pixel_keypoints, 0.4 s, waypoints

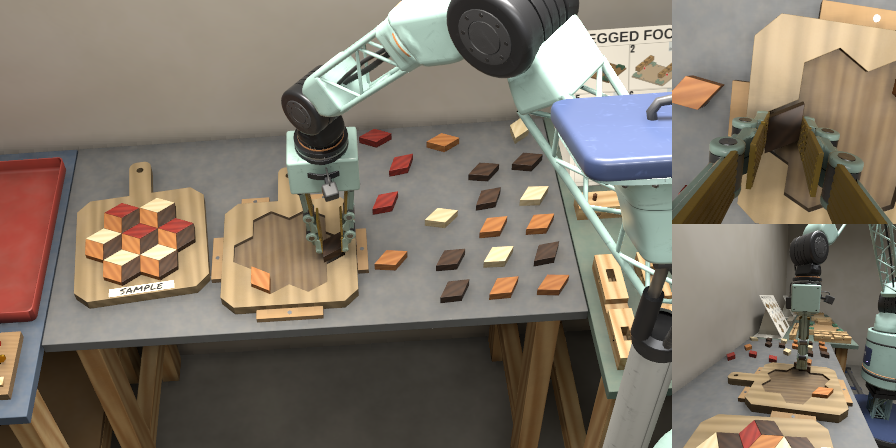R -8 25 1858, 6 65 75, -100 7 3, 33. Base. Camera 2285, -6 -65 -76

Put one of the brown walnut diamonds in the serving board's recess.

R494460504516524504480526504 B500500500
